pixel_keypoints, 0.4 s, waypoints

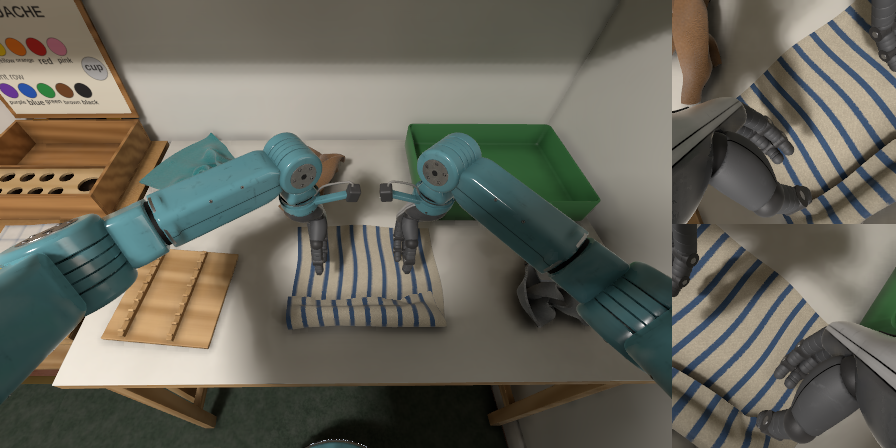R 128 70 615, -9 96 27, 0 -27 96, 38, tips 15 20 124, 21 73 125, 4 73 125. L -31 71 614, 9 96 27, 1 27 -96, 38, tips 15 -21 125, 21 -73 126, 4 -74 125. Base. Head 0 52. Camera 595, 0 -62 -78

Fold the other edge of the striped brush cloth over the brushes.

R580447490572545534566519531t501499500i500502500m500502500 L477448488482546534483519530t500501500i500499500m500499500 B500500500
